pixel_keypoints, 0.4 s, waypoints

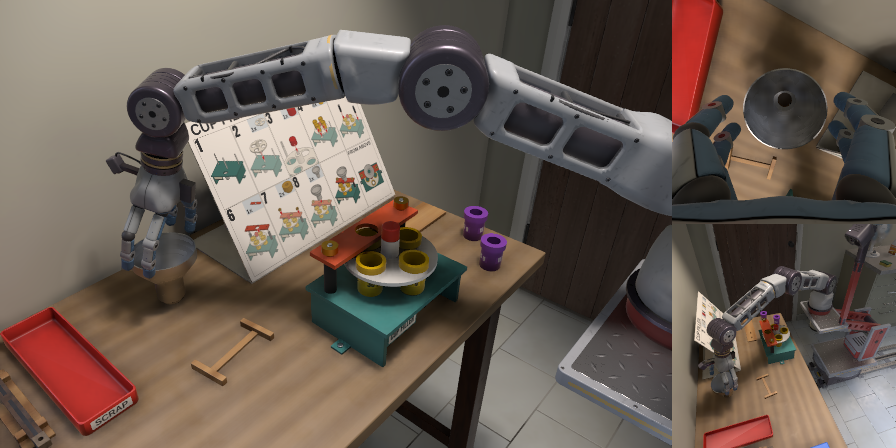R -286 30 941, -19 79 59, 28 -53 80, 112, tips 18 -64 147, 18 63 147, -18 63 147, -18 -63 147. Base. Camera 657, -1 -84 -55

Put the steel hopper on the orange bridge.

R329454514305580512348510514t500500500i500500500m500500500r500500500 B500500500
